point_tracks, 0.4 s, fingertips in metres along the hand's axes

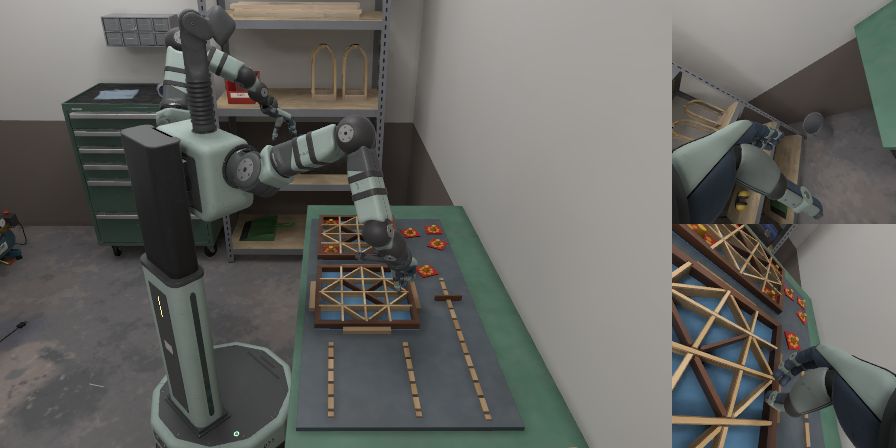R 172 163 1285, 4 89 46, 49 -42 76, 16, tips 12 25 104, 19 54 105, 5 54 105, -8 34 55. L -191 -327 1790, -1 88 48, -70 34 -63, 81, tips 13 10 103, 18 -89 104, 3 -89 105, -11 -90 102. Base. Camera 834, 1 -88 -48
0: (401.1, 245.2, 1.230)
1: (397.2, 287.8, 1.272)
2: (402.4, 280.9, 1.299)
3 thumb: (0.012, 0.025, 0.104)
4 index: (0.019, 0.054, 0.105)
5 middle: (0.005, 0.054, 0.105)
6 ring: (-0.008, 0.034, 0.055)
10: (282.0, 102.4, 1.732)
11: (272.7, 137.8, 1.759)
12: (293.6, 131.7, 1.822)
13 thumb: (0.013, 0.010, 0.103)
14 index: (0.018, -0.089, 0.104)
15 middle: (0.003, -0.089, 0.105)
16 ring: (-0.011, -0.090, 0.102)
base: (0.000, 0.000, 0.000)

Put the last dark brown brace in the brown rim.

0: (430.7, 244.7, 1.236)
1: (426.6, 286.9, 1.279)
2: (427.3, 279.2, 1.309)
3 thumb: (0.012, 0.025, 0.105)
4 index: (0.019, 0.053, 0.105)
5 middle: (0.005, 0.053, 0.105)
10: (281.9, 102.4, 1.732)
11: (272.7, 137.8, 1.758)
12: (293.6, 131.7, 1.821)
